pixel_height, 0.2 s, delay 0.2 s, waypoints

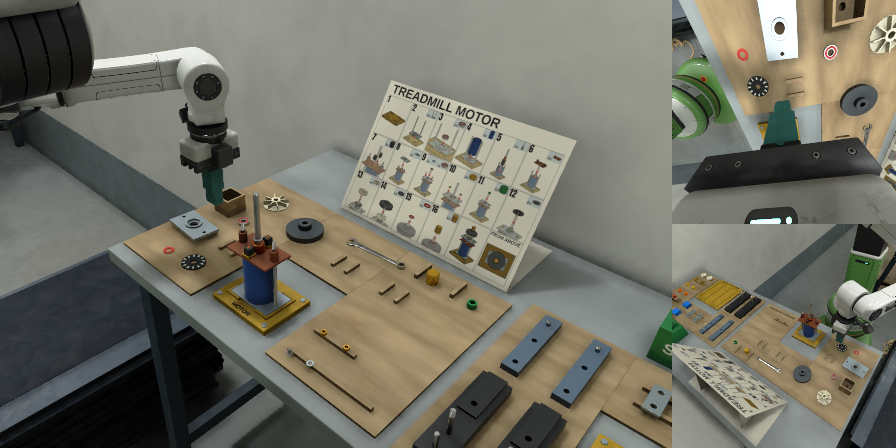R -208 558 937, 0 100 0, 68 0 73, 0. Base. Camera 686, 2 55 84, 100 -3 0

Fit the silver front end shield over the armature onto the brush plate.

R205204089500500500540 B500500500
